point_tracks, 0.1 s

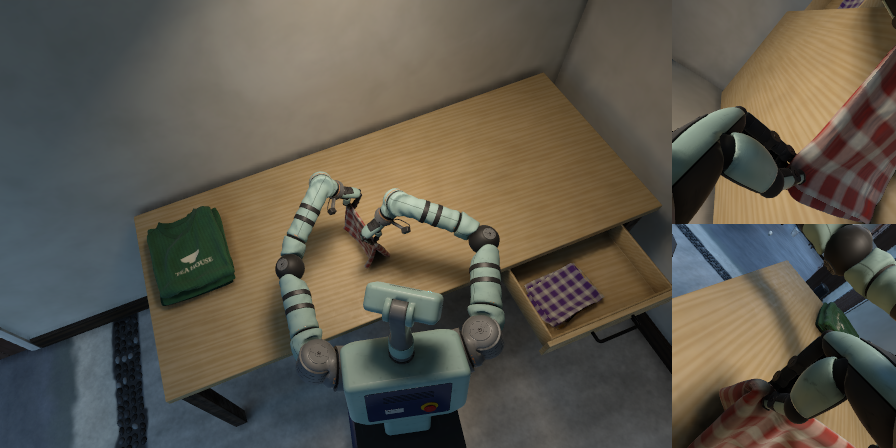R 118 63 1622, 8 51 86, -94 32 -11, 0, tips 11 24 104, 17 35 103, 4 36 104. L 64 -66 1702, 11 49 86, -92 38 -11, 1, tips 12 -25 104, 18 -38 104, 4 -38 105. Base. Camera 2394, -9 -50 -86
0: (369.1, 223.7, 1.519)
1: (372.3, 240.6, 1.623)
2: (366.9, 242.5, 1.621)
3: (0.011, 0.024, 0.104)
4: (0.017, 0.035, 0.103)
5: (0.004, 0.036, 0.104)
10: (350.4, 185.7, 1.599)
11: (350.4, 205.7, 1.701)
12: (355.7, 203.5, 1.703)
13: (0.012, -0.025, 0.104)
14: (0.018, -0.038, 0.104)
15: (0.004, -0.038, 0.105)
base: (0.000, 0.000, 0.000)

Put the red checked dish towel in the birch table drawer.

0: (367.8, 224.2, 1.501)
1: (371.2, 241.3, 1.605)
2: (365.6, 243.2, 1.603)
3: (0.017, 0.054, 0.091)
4: (0.014, 0.020, 0.094)
5: (0.005, 0.028, 0.099)
10: (349.8, 185.2, 1.581)
11: (350.0, 205.4, 1.684)
12: (355.2, 203.4, 1.686)
13: (0.016, -0.057, 0.090)
14: (0.015, -0.019, 0.093)
15: (0.005, -0.028, 0.100)
